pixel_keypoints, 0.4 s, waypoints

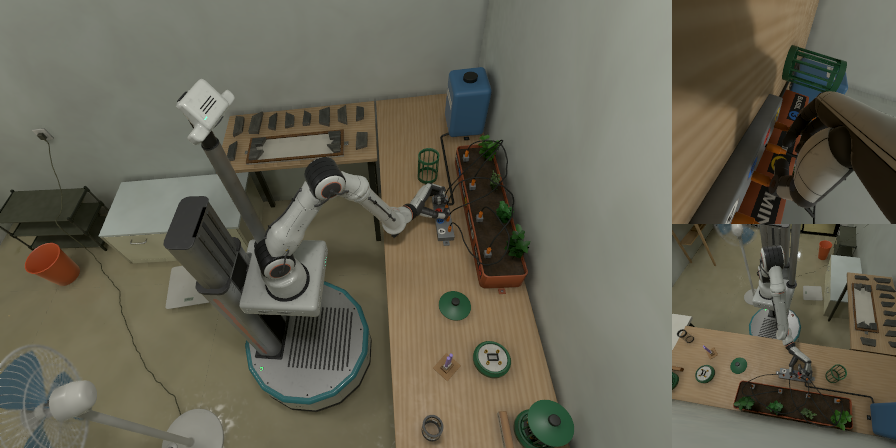R 456 -73 1619, 97 16 19, 2 -83 55, 10, tips 23 43 155, 25 89 157, 9 62 105, -14 57 94, -30 55 85. Base. Camera 1402, -14 -56 -81

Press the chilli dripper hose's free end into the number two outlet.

R584464500611474502610469498t501506499i501490499m500500500r500500500l500500500 B500500500
